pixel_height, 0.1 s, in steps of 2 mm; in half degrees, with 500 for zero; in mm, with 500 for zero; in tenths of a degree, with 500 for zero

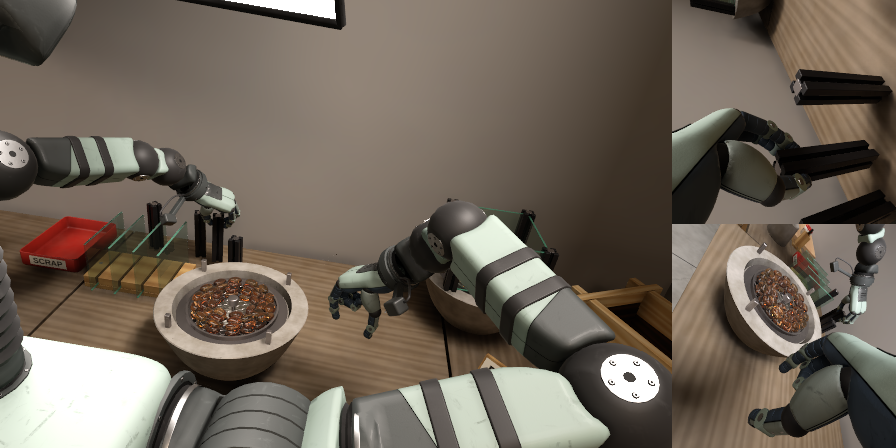R 79 472 570, 1 100 0, -81 0 59, 30, tips 13 10 105, 12 69 105, 5 36 62, -8 34 55. L -199 519 925, -11 87 49, -98 0 -22, 19, tips 12 -22 104, 20 -53 106, 6 -54 105, -8 -34 52. Base. Camera 1490, 5 47 88, 99 -11 0

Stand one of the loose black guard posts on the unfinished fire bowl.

R351321509500500500501t500500500i500500500m500500499r500500499 L218203507500500500485t501485496i498509497m500507498r500500498 B500500500
